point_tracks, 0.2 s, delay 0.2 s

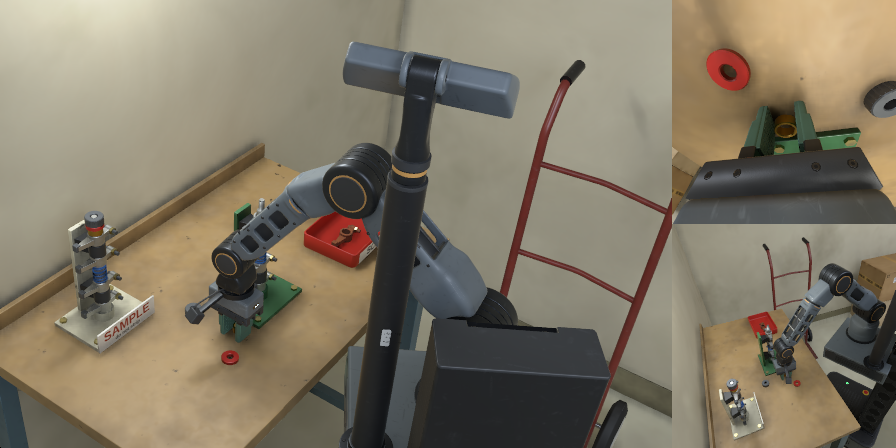R -198 207 1706, -8 80 59, -83 -38 41, 27. Base. Camera 1202, 8 -80 -59
0: (235.2, 281.3, 1.635)
1: (244.1, 332.8, 1.696)
2: (225.5, 322.6, 1.716)
base: (0.000, 0.000, 0.000)

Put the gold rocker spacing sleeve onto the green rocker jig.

0: (235.3, 271.2, 1.621)
1: (238.8, 320.6, 1.687)
2: (230.8, 316.2, 1.696)
